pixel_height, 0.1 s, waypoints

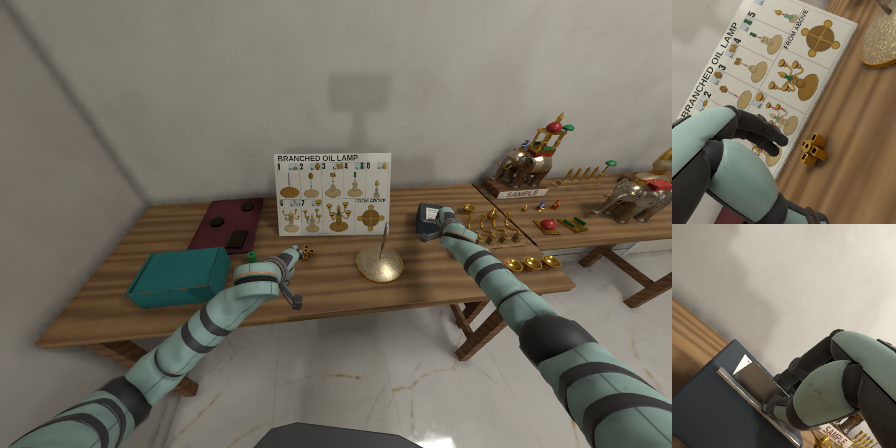R 357 519 595, 15 81 56, 21 -58 78, 0, tips 13 33 104, 18 43 106, 4 43 105. L -121 495 370, -8 95 30, -30 27 -92, 67, tips 13 0 104, 18 -79 105, 4 -79 105. Base. Head 5 37. Camera 612, -1 67 74, 100 1 0

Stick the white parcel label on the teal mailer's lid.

R439217106499500500500t501510496i499490496m500495497 L292268117499499500499t500500500i500500500m500501500 B499499500 E500500
